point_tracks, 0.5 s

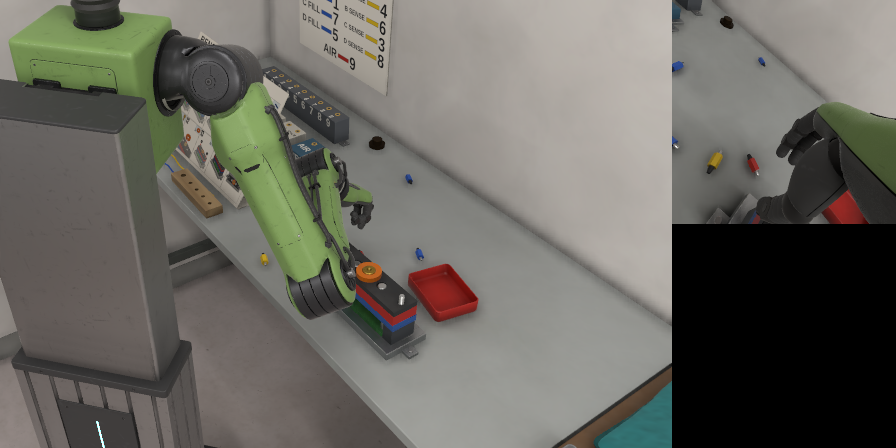R 22 9 1586, -3 80 60, 70 -41 58, 48, tips 21 17 125, 24 80 125, 6 80 125, -10 40 66. Base. Camera 1085, 2 -80 -60
0: (347.9, 178.4, 1.514)
1: (334.2, 234.2, 1.566)
2: (357.1, 220.4, 1.606)
3: (0.021, 0.017, 0.125)
4: (0.024, 0.080, 0.125)
5: (0.006, 0.080, 0.125)
6: (-0.010, 0.040, 0.066)
base: (0.000, 0.000, 0.000)

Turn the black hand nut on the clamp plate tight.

0: (360.2, 180.2, 1.513)
1: (344.9, 235.0, 1.567)
2: (369.7, 223.0, 1.602)
3: (0.011, 0.017, 0.124)
5: (0.007, 0.079, 0.125)
6: (-0.010, 0.040, 0.065)
